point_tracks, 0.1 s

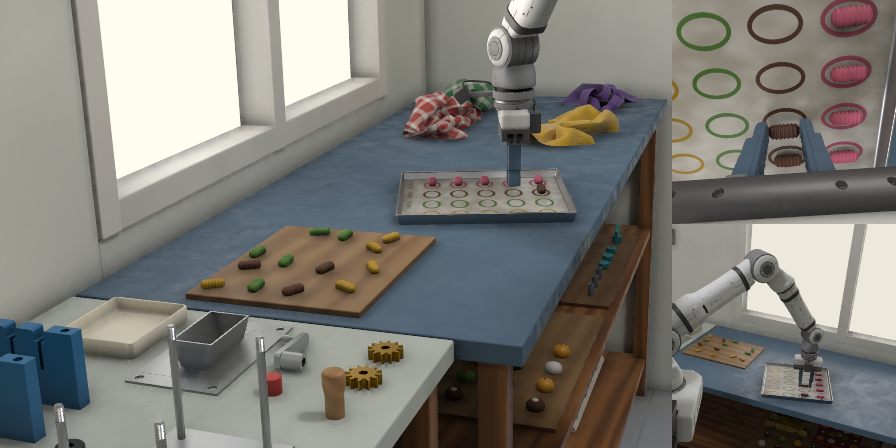R 306 -82 1816, 5 96 28, 10 -29 95, 30. Base. Camera 490, -5 -96 -29
0: (512.5, 106.5, 1.783)
1: (513.5, 178.9, 1.792)
2: (511.6, 171.8, 1.841)
base: (0.000, 0.000, 0.000)

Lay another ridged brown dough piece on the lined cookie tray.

0: (512.2, 113.4, 1.787)
1: (513.2, 185.5, 1.797)
2: (511.4, 178.4, 1.845)
